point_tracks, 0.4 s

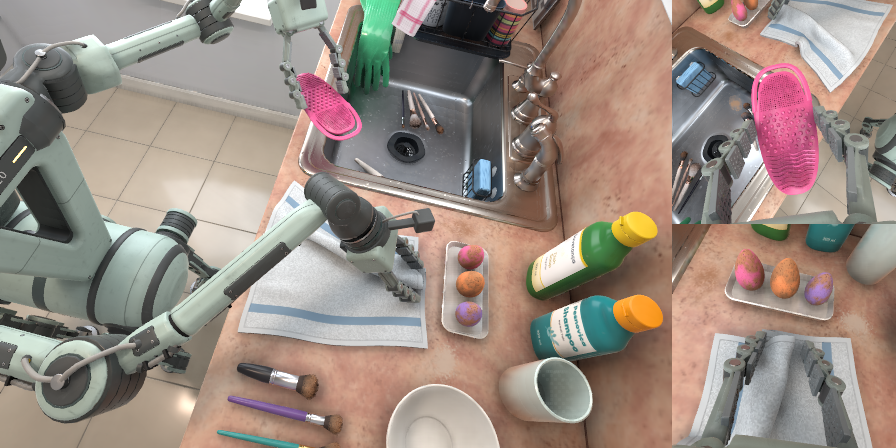R 128 91 607, 55 50 67, -20 85 -48, 50. L -27 -243 665, 27 85 45, -83 44 -34, 77. Camera 591, 11 -47 -88
0: (377.6, 244.1, 0.527)
1: (412.8, 258.5, 0.624)
2: (408.6, 296.8, 0.590)
10: (300.1, 20.1, 0.610)
11: (297.4, 100.4, 0.649)
12: (342.0, 83.7, 0.681)

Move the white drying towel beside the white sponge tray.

0: (381.9, 235.0, 0.503)
1: (417.7, 251.5, 0.600)
2: (413.6, 290.9, 0.567)
10: (300.1, 20.1, 0.610)
11: (299.8, 99.5, 0.650)
12: (339.9, 84.4, 0.679)
